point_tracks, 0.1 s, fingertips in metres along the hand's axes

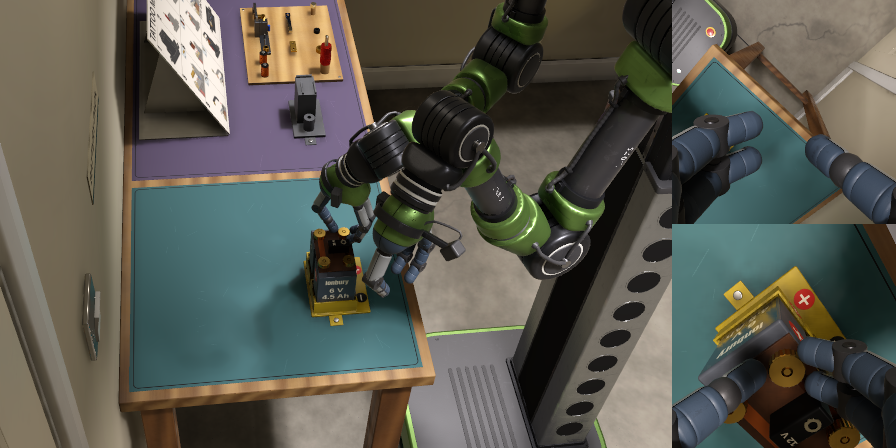R 13 10 1651, -2 68 74, 92 31 -25, 20, tips 0 -19 144, 12 17 146, -12 20 146. L 77 72 1219, -6 66 75, -67 52 -52, 25, tips 0 21 145, 12 -21 147, -12 -20 147. Base. Camera 1365, 6 -66 -75
0: (343.8, 181.2, 1.562)
1: (331.7, 224.9, 1.656)
2: (352.3, 231.8, 1.646)
3 thumb: (0.000, -0.019, 0.144)
4 index: (0.012, 0.017, 0.146)
5 middle: (-0.012, 0.020, 0.146)
10: (403.5, 217.1, 1.129)
11: (382.0, 286.5, 1.207)
12: (403.4, 268.0, 1.230)
13 thumb: (0.000, 0.021, 0.145)
14 index: (0.012, -0.021, 0.147)
15 middle: (-0.012, -0.020, 0.147)
base: (0.000, 0.000, 0.000)

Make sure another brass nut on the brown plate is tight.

0: (344.1, 181.2, 1.562)
1: (331.1, 225.4, 1.654)
2: (352.8, 231.3, 1.646)
3 thumb: (0.000, -0.020, 0.144)
4 index: (0.012, 0.017, 0.145)
10: (403.6, 216.9, 1.129)
11: (382.1, 286.3, 1.207)
12: (403.5, 267.8, 1.230)
13 thumb: (0.000, 0.021, 0.146)
14 index: (0.012, -0.020, 0.147)
